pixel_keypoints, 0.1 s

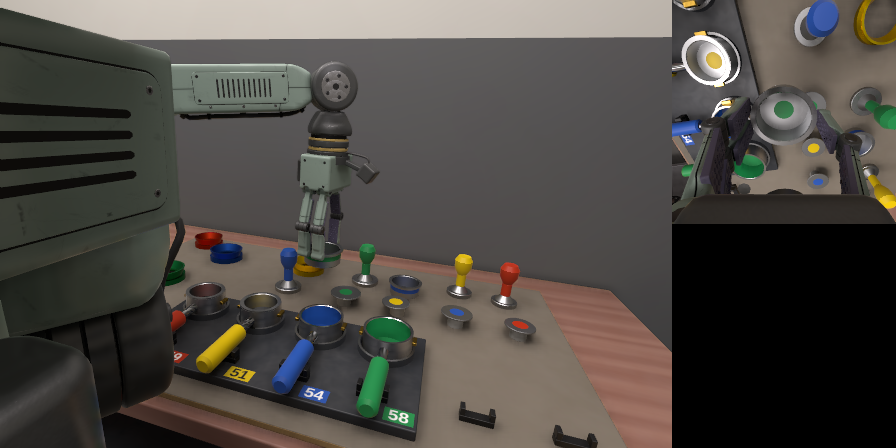R -22 30 614, -6 96 28, 45 -22 87, 68. Base. Camera 336, 6 -96 -27

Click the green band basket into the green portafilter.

R511427430494551432517528433 B500500500
